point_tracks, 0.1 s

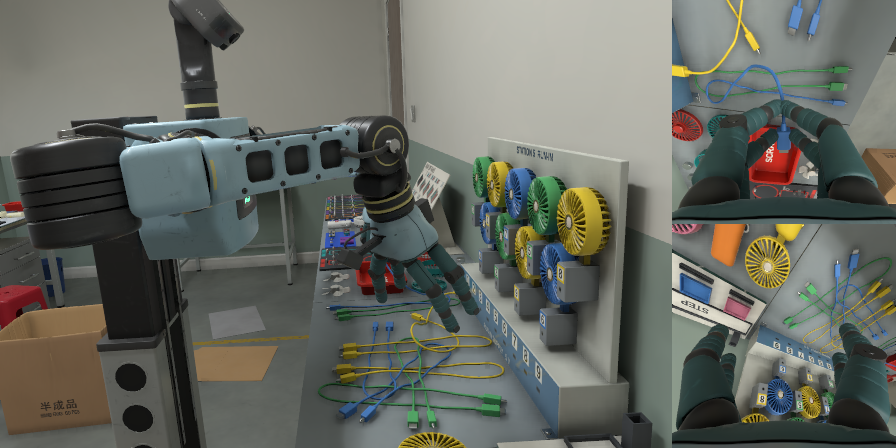R 114 99 675, 34 86 38, -56 -14 81, 112, tips 19 -66 131, 19 66 131, -19 66 131, -19 -66 131. L 113 74 1247, 7 97 21, -99 10 -11, 0, tips 19 1 130, 19 -7 132, -19 -13 131, -19 13 131. Base. Camera 1288, -7 -97 -22
0: (394.7, 219.5, 0.629)
1: (459.6, 312.5, 0.621)
2: (389.0, 286.2, 0.729)
3: (0.019, -0.066, 0.131)
4: (0.019, 0.066, 0.131)
5: (-0.019, 0.066, 0.131)
6: (-0.019, -0.066, 0.131)
10: (379.0, 204.9, 1.221)
11: (377.6, 253.9, 1.245)
12: (385.7, 253.0, 1.248)
13: (0.019, 0.001, 0.130)
14: (0.019, -0.007, 0.132)
15: (-0.019, -0.013, 0.131)
16: (-0.019, 0.013, 0.131)
base: (0.000, 0.000, 0.000)

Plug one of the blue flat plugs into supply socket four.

0: (395.1, 219.8, 0.629)
1: (460.0, 312.8, 0.621)
2: (389.2, 286.4, 0.729)
10: (396.8, 214.5, 1.165)
11: (395.5, 264.9, 1.195)
12: (403.5, 265.6, 1.185)
13: (0.019, -0.030, 0.105)
14: (0.019, 0.040, 0.085)
15: (-0.019, 0.033, 0.091)
16: (-0.019, -0.033, 0.091)
